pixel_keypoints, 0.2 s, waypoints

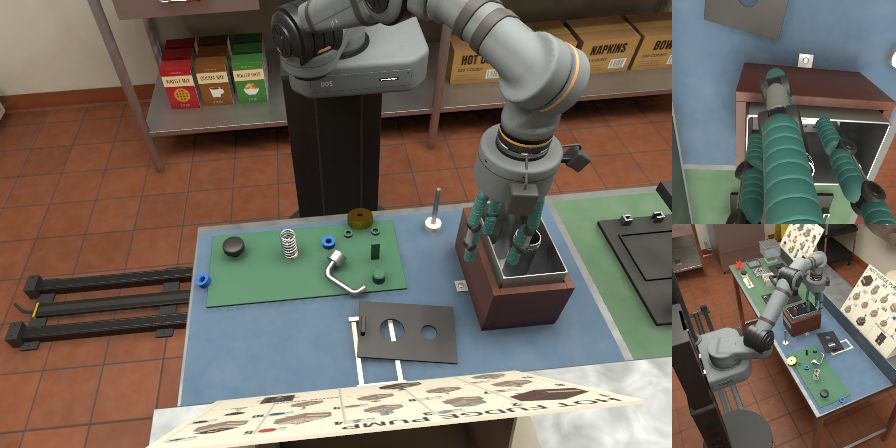R 238 33 782, 3 66 75, -81 -42 41, 59. Base. Camera 1571, -3 -66 -75

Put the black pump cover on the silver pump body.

R638475511656586495595526523 B500500500
